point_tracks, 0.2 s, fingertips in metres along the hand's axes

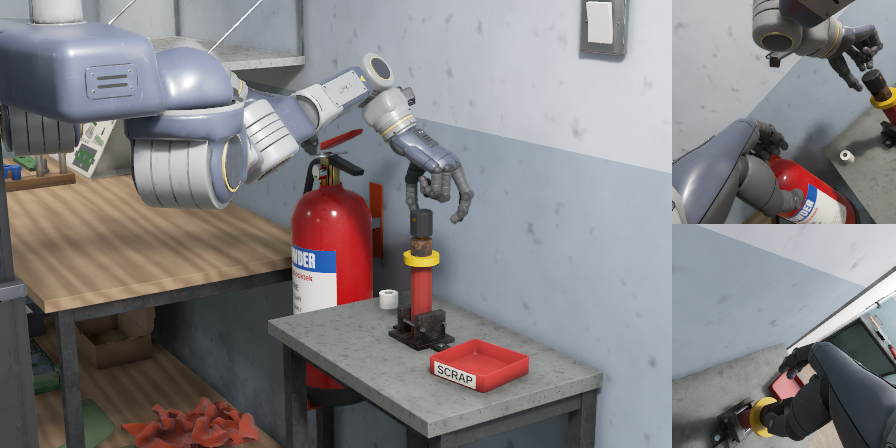R 160 -19 1674, 2 97 25, 90 10 -43, 55, tips 15 12 124, 23 83 125, 6 82 125, -9 41 65, -21 39 59. L -75 -116 1776, 28 85 45, -87 42 -25, 56, tips 15 -12 124, 21 -82 125, 4 -82 125, -12 -83 122, -27 -85 109. Base. Camera 620, -2 -97 -25
0: (435.7, 136.6, 1.644)
1: (413.4, 208.8, 1.690)
2: (457.6, 213.1, 1.657)
3 thumb: (0.015, 0.012, 0.124)
4 index: (0.023, 0.083, 0.125)
5 middle: (0.006, 0.082, 0.125)
6 ring: (-0.009, 0.041, 0.065)
7 little: (-0.021, 0.039, 0.059)
10: (268.8, 90.4, 1.721)
11: (270.8, 163.6, 1.766)
12: (310.1, 145.6, 1.785)
13 thumb: (0.015, -0.012, 0.124)
14 index: (0.021, -0.082, 0.125)
15 middle: (0.004, -0.082, 0.125)
16 ring: (-0.012, -0.083, 0.122)
17 little: (-0.027, -0.085, 0.109)
base: (0.000, 0.000, 0.000)

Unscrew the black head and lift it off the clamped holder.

0: (422.8, 140.7, 1.631)
1: (403.9, 213.0, 1.679)
2: (441.5, 218.1, 1.643)
3 thumb: (0.015, 0.016, 0.124)
4 index: (0.023, 0.078, 0.125)
5 middle: (0.006, 0.077, 0.125)
6 ring: (-0.010, 0.041, 0.065)
10: (268.7, 90.3, 1.721)
11: (270.6, 163.5, 1.766)
12: (310.1, 145.4, 1.785)
13 thumb: (0.014, -0.011, 0.125)
